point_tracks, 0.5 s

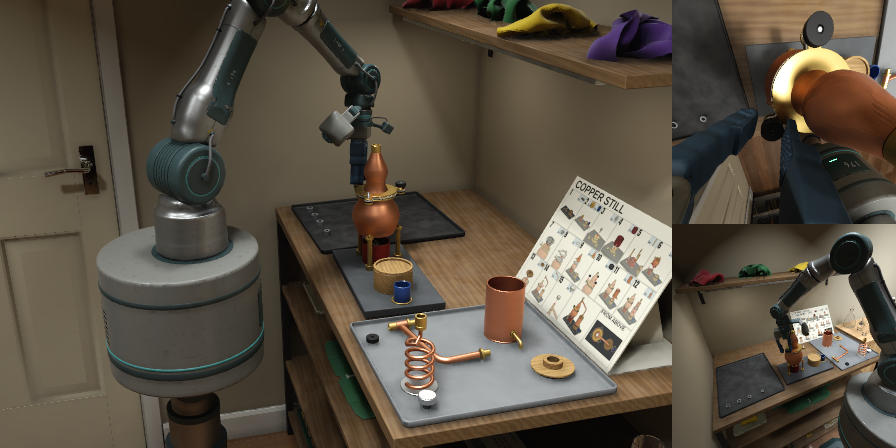R 53 -111 1950, -3 98 20, -18 19 -96, 34. Base. Camera 825, -2 -93 -36
0: (357.8, 130.6, 1.926)
1: (357.8, 177.2, 1.976)
2: (354.5, 180.1, 1.924)
base: (0.000, 0.000, 0.000)

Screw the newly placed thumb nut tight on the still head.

0: (354.8, 130.2, 1.927)
1: (355.8, 177.3, 1.968)
2: (364.9, 178.2, 1.939)
